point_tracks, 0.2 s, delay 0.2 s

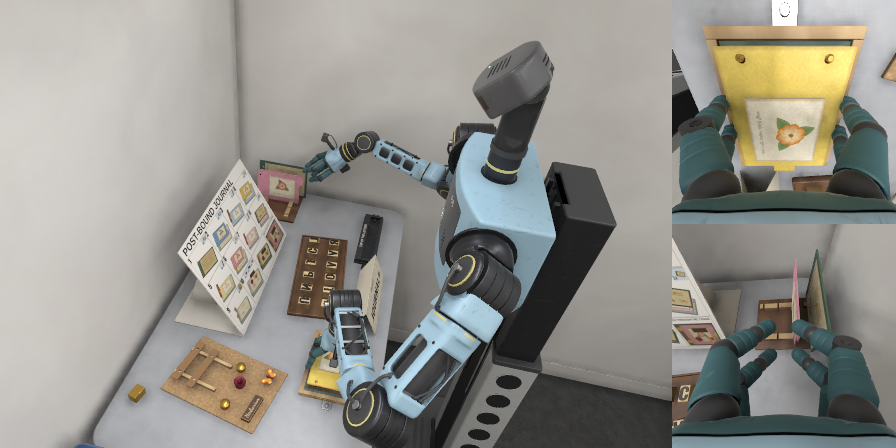R -83 -171 1624, -82 38 44, 17 -57 81, 15, tips 19 -16 131, 19 16 131, -19 17 131, -19 -16 131. L 0 347 1222, -9 77 63, -98 -19 10, 111, tips 19 64 131, 19 -63 131, -19 -63 131, -19 65 131. Base. Camera 1083, 9 -76 -64
0: (339.7, 155.1, 1.571)
1: (308.7, 173.6, 1.610)
2: (311.0, 168.5, 1.639)
3: (0.019, -0.016, 0.131)
4: (0.019, 0.016, 0.131)
5: (-0.019, 0.017, 0.131)
6: (-0.019, -0.016, 0.131)
10: (339.6, 332.4, 1.146)
11: (309.3, 357.1, 1.228)
12: (361.1, 368.8, 1.215)
13: (0.019, 0.064, 0.131)
14: (0.019, -0.063, 0.131)
15: (-0.019, -0.063, 0.131)
16: (-0.019, 0.065, 0.131)
base: (0.000, 0.000, 0.000)

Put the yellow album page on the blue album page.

0: (339.6, 155.1, 1.572)
1: (308.6, 173.5, 1.610)
2: (310.9, 168.4, 1.639)
10: (340.1, 333.2, 1.145)
11: (312.6, 358.5, 1.227)
12: (358.6, 368.9, 1.215)
13: (0.019, 0.060, 0.132)
14: (0.019, -0.056, 0.133)
15: (-0.019, -0.055, 0.133)
16: (-0.019, 0.057, 0.133)
